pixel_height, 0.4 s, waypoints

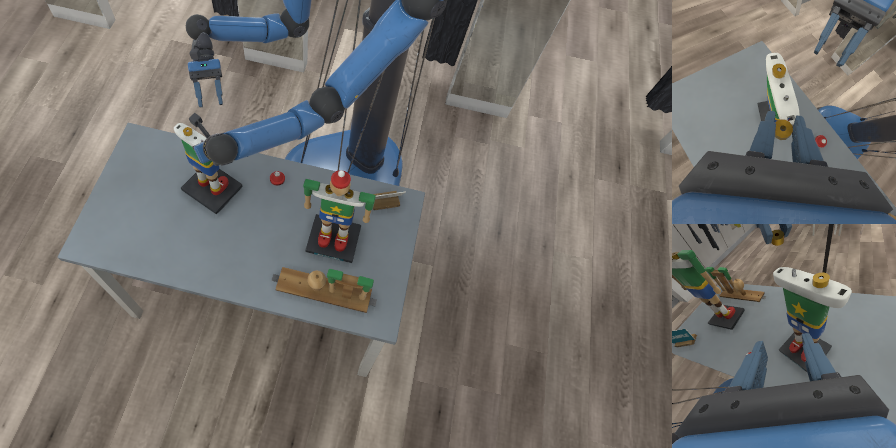R -318 1334 1078, 16 56 -82, -98 0 -19, 50. L -295 1275 871, -34 77 55, 85 0 52, 26. Base. Camera 1637, 5 89 45, 100 -5 0

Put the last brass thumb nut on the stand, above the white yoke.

R209101303 L200133369519453518474 B500500500
